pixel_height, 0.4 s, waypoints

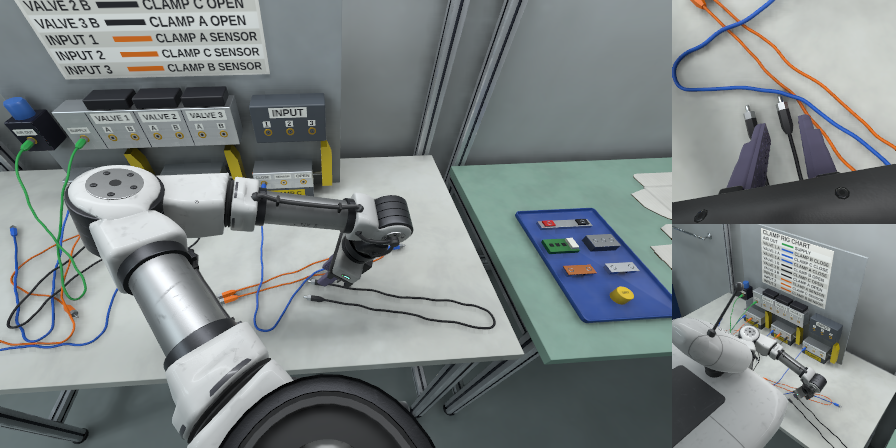R -20 553 355, -48 87 11, 23 0 97, 29. Base. Head -4 48. Camera 603, 0 74 67, 100 0 0

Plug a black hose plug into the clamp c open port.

R320278029500494500494 B500500500
